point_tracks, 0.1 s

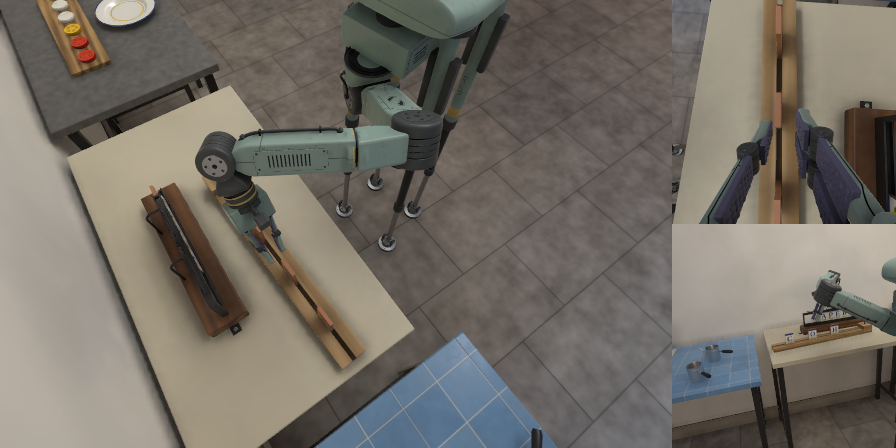R -142 55 773, 27 72 64, -79 55 -28, 24. Base. Camera 864, 0 -45 -90
0: (248.3, 207.8, 0.697)
1: (279.8, 242.2, 0.780)
2: (263.2, 253.5, 0.767)
base: (0.000, 0.000, 0.000)

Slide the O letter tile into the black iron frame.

0: (259.1, 218.1, 0.710)
1: (289.1, 250.9, 0.792)
2: (273.0, 262.1, 0.780)
